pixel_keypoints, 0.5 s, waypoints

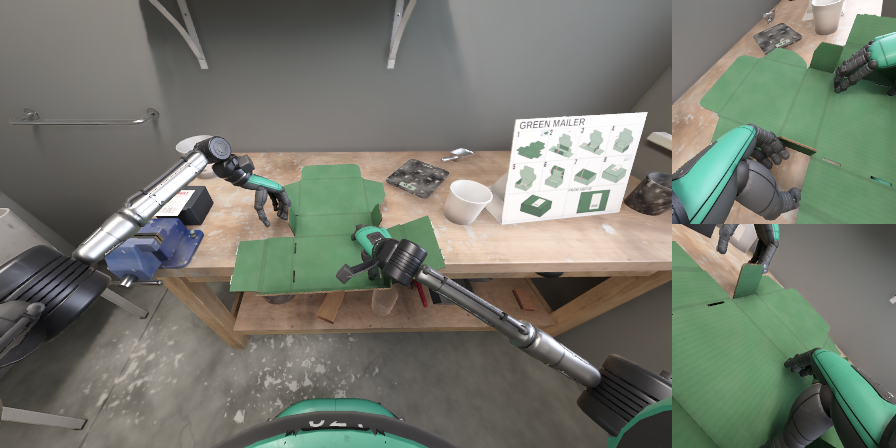R 71 83 597, -1 51 86, -29 -82 49, 96, tips 14 -15 121, 21 105 124, 5 106 125, -13 107 122, -28 104 102. L -165 -14 616, 9 91 41, -67 36 -65, 40, tips 15 -19 124, 21 -74 125, 4 -75 125, -12 -75 122, -27 -77 109. Base. Head 0 43. Camera 503, 0 -70 -71

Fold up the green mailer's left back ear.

R531518521532576521519524513t505508502i500501500m500491502l500500500 L458438473455501529470489508t500500500i502500501m500499500r500500500l500500500 B500500500
